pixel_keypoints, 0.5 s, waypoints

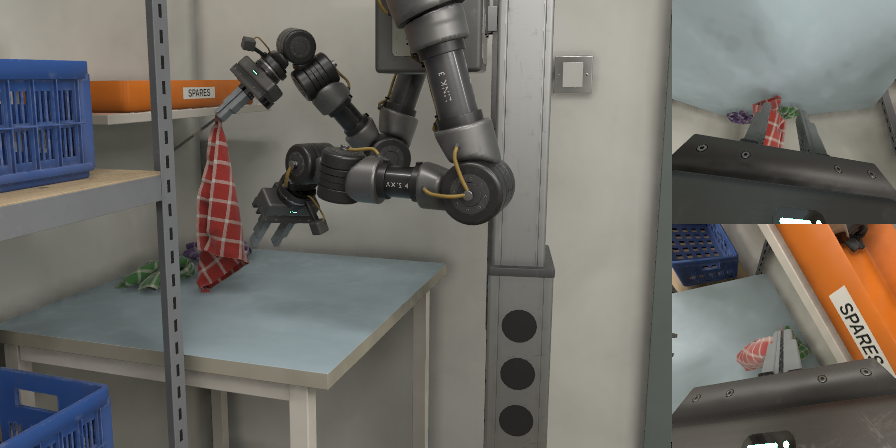R -236 -230 1622, -73 68 -2, -61 -64 47, 2. L -134 29 1492, -44 65 62, -82 -1 -58, 36. Base. Camera 1236, -1 -98 -18

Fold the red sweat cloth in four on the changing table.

R429276500390339499383328501
